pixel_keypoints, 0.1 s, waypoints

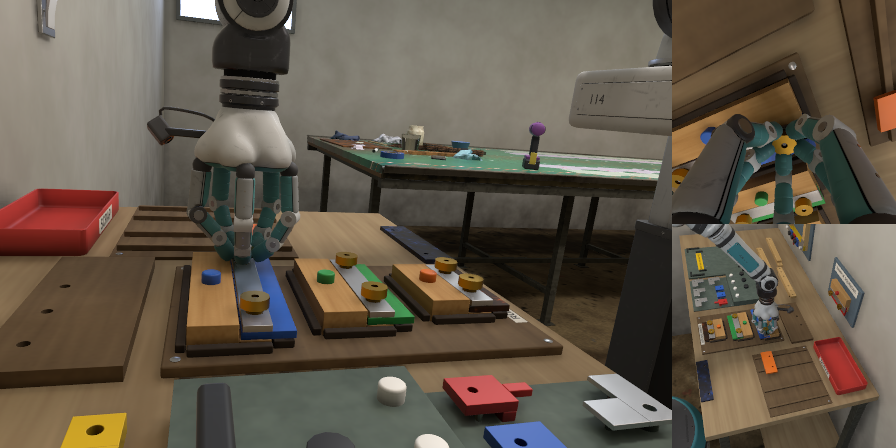R -101 25 544, -8 97 23, 89 -4 46, 19, tips 0 -17 146, 17 -5 146, 10 14 145, -11 14 146, -16 -5 146. Base. Camera 195, 8 -97 -23

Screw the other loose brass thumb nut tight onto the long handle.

R411367500388533498426530502t500499499i501500499m500501500r499501500l500500499 B500500500
